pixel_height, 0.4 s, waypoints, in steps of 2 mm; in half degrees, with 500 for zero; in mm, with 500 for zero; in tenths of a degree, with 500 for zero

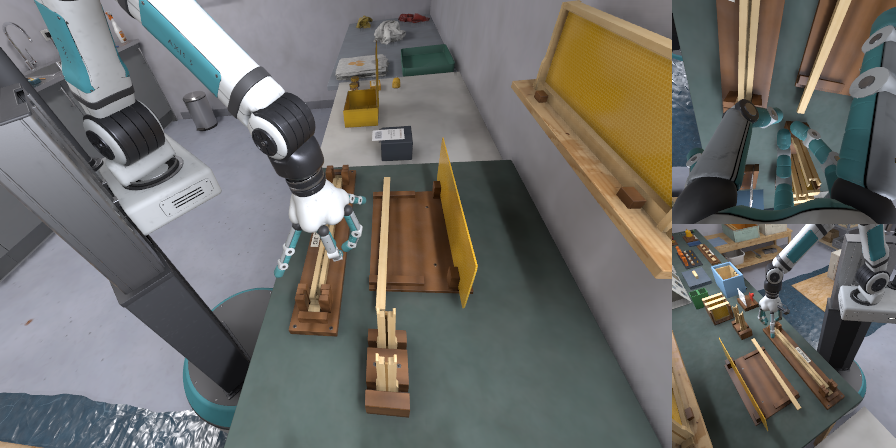R -54 427 379, 17 99 -2, 66 -12 -74, 16, tips 0 -16 145, 112 -36 130, 10 13 145, -10 13 145, -112 -36 130. Base. Camera 1445, -9 69 71, 99 13 0

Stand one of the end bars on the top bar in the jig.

R346286527511551484506t500496502i501500499m502502502r498503502l499500499 B500500500
